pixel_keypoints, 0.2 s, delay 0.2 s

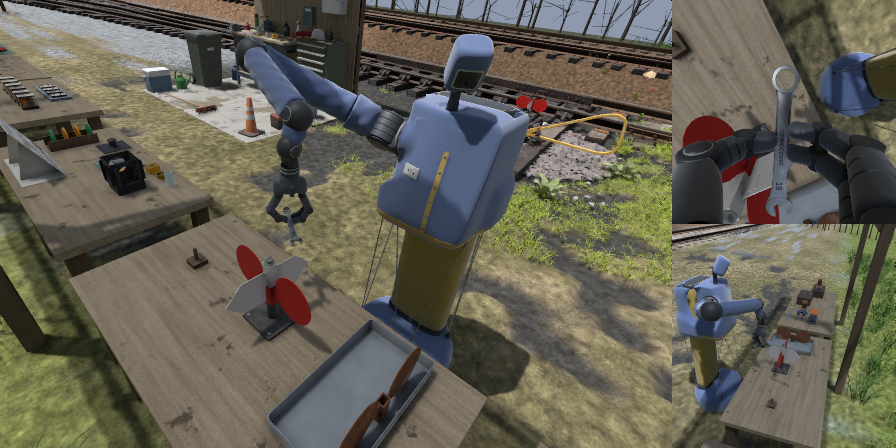R -156 -11 1196, -6 83 56, 96 -9 25, 10, tips 0 -19 159, 15 14 160, -15 14 161. Base. Camera 945, 6 -82 -56

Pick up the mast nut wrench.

R445454488443499492449500485t500515491i500489494m500488494
